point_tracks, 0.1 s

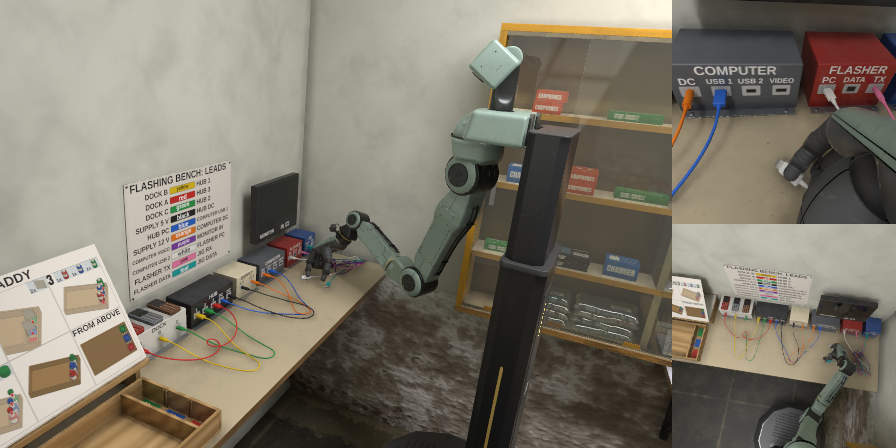R -76 192 1890, -28 95 -13, -64 -8 76, 49, tips 20 9 149, 20 103 150, 8 52 89, -13 49 80. Base. Camera 817, 7 -95 -31
0: (324.0, 243.4, 1.906)
1: (320.6, 275.1, 1.863)
2: (309.5, 272.2, 1.916)
3: (0.020, 0.009, 0.149)
4: (0.020, 0.103, 0.150)
5: (0.008, 0.052, 0.089)
6: (-0.013, 0.049, 0.080)
base: (0.000, 0.000, 0.000)

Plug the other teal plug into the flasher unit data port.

0: (323.7, 243.8, 1.908)
1: (320.3, 275.5, 1.866)
2: (309.2, 272.6, 1.919)
5: (0.008, 0.052, 0.090)
6: (-0.013, 0.048, 0.080)
